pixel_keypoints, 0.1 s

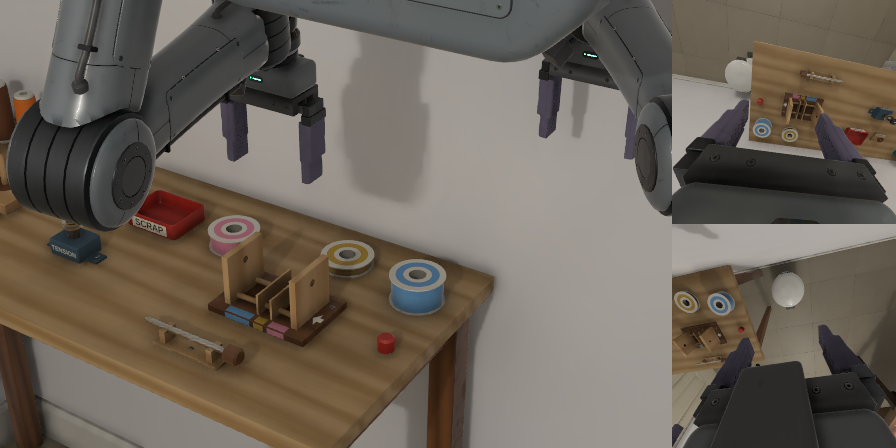R 294 -103 1298, 2 86 51, 83 27 -48, 94. L -71 -75 1276, 2 86 51, -83 -27 48, 94. Base. Camera 909, -2 -86 -51

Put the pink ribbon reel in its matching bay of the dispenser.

B501508500
